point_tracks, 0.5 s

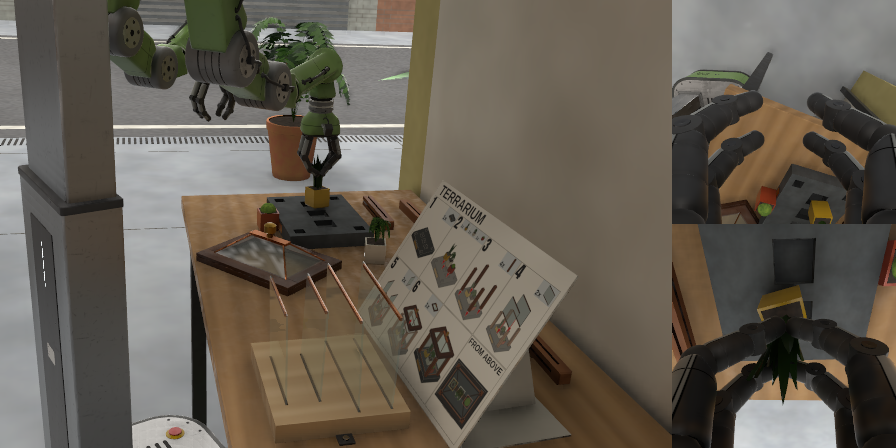R -43 -133 1868, -5 93 36, -96 6 -27, 0, tips 20 -6 142, 18 9 144, -18 5 142, -18 -7 143. L -331 -297 2040, -6 93 35, 80 -17 58, 33, tips 18 25 146, 18 -24 147, -18 -24 147, -18 25 147. Base. Camera 672, 6 -93 -36
0: (319.4, 121.6, 1.825)
1: (321.3, 169.1, 1.871)
2: (313.5, 169.4, 1.866)
3: (0.020, -0.006, 0.142)
4: (0.018, 0.009, 0.144)
5: (-0.018, 0.005, 0.142)
6: (-0.018, -0.007, 0.143)
10: (212.4, 68.1, 1.997)
11: (221.1, 112.0, 2.055)
12: (203.4, 113.7, 2.024)
13: (0.018, 0.025, 0.146)
14: (0.018, -0.024, 0.147)
15: (-0.018, -0.024, 0.147)
16: (-0.018, 0.025, 0.147)
base: (0.000, 0.000, 0.000)

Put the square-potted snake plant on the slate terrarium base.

0: (313.5, 131.3, 1.840)
1: (315.2, 178.1, 1.886)
2: (307.5, 178.4, 1.881)
3: (0.018, 0.002, 0.139)
4: (0.018, -0.009, 0.135)
5: (-0.018, -0.008, 0.136)
6: (-0.018, 0.009, 0.136)
10: (212.6, 68.2, 1.998)
11: (221.4, 112.1, 2.056)
12: (203.4, 113.8, 2.024)
13: (0.018, 0.026, 0.147)
14: (0.018, -0.025, 0.147)
15: (-0.018, -0.025, 0.147)
